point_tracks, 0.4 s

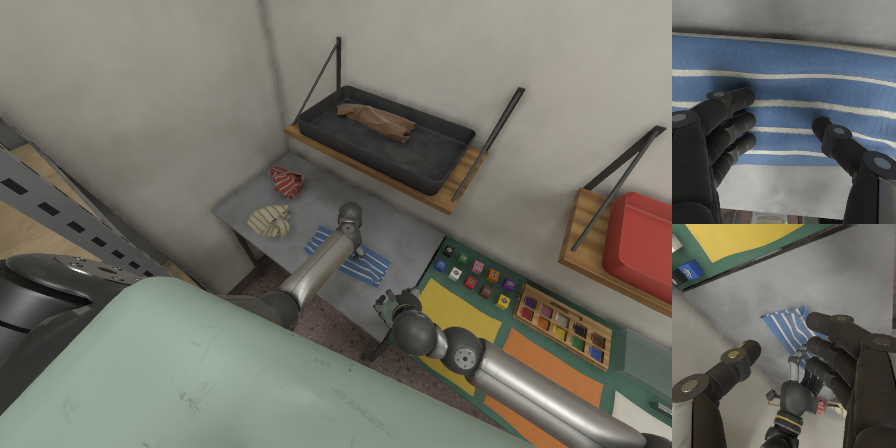R 167 208 672, 11 5 99, -80 60 6, 40, tips 0 -30 145, 23 27 147, 0 28 146, -23 28 147. L 43 110 912, 0 59 81, 86 41 -30, 49, tips 0 34 145, 23 -33 147, 0 -33 146, -23 -33 147. Base. Head 23 54. Camera 829, 0 -58 -81
0: (402.7, 311.9, 0.553)
1: (404.6, 292.2, 0.670)
2: (386.8, 304.8, 0.674)
3: (0.000, -0.030, 0.145)
4: (0.023, 0.027, 0.147)
5: (0.000, 0.028, 0.146)
6: (-0.023, 0.028, 0.147)
10: (347.9, 234.7, 0.815)
11: (354.8, 256.5, 0.902)
12: (338.6, 248.2, 0.923)
13: (0.000, 0.034, 0.145)
14: (0.023, -0.033, 0.147)
15: (0.000, -0.033, 0.146)
16: (-0.023, -0.033, 0.147)
base: (0.000, 0.000, 0.000)
head: (0.397, 0.950)

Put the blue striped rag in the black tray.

0: (402.7, 311.9, 0.553)
1: (404.7, 292.1, 0.670)
2: (386.8, 304.8, 0.674)
3: (0.000, -0.030, 0.144)
4: (0.023, 0.028, 0.147)
5: (0.000, 0.029, 0.147)
10: (347.9, 235.4, 0.820)
11: (354.3, 256.8, 0.907)
12: (339.1, 248.9, 0.927)
13: (0.000, 0.031, 0.145)
14: (0.023, -0.030, 0.146)
15: (0.000, -0.030, 0.146)
16: (-0.023, -0.029, 0.147)
head: (0.395, 0.948)
